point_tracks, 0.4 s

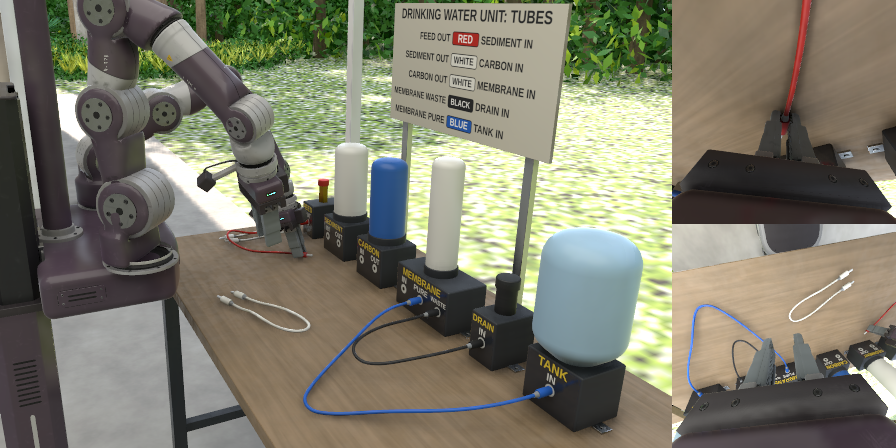R -120 16 1145, 8 82 57, -48 -47 74, 28. L -99 73 1719, 26 94 23, 28 -30 91, 14. Base. Camera 636, 2 -95 -32
0: (257.6, 174.1, 1.077)
1: (273.2, 238.6, 1.127)
2: (262.5, 225.7, 1.163)
10: (285.5, 208.2, 1.691)
11: (300.2, 248.3, 1.734)
12: (296.0, 252.5, 1.703)
base: (0.000, 0.000, 0.000)

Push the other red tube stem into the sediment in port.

0: (257.5, 174.1, 1.076)
1: (273.2, 238.5, 1.127)
2: (262.5, 225.7, 1.163)
10: (288.8, 197.5, 1.670)
11: (302.2, 239.1, 1.709)
12: (300.0, 241.6, 1.690)
